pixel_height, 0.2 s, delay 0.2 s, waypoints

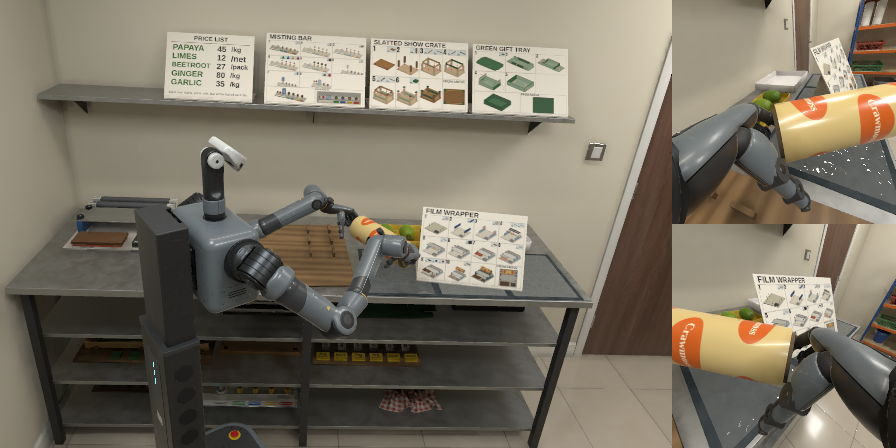R 294 968 1730, -17 85 50, 86 -12 49, 66, tips 17 -13 122, 28 96 126, 6 44 75, -13 40 67. L 120 968 1959, 41 85 -33, -73 9 -68, 73, tips 17 13 122, 29 -107 123, 6 -44 75, -13 -40 67. Base. Camera 1131, 2 43 90, 100 -6 0

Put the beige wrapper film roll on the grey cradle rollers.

R399258167500499498500t500501500i500501500m500500500r500500500 L351229166501500500499t500500500i501496498m500501500r500500500 B500500477
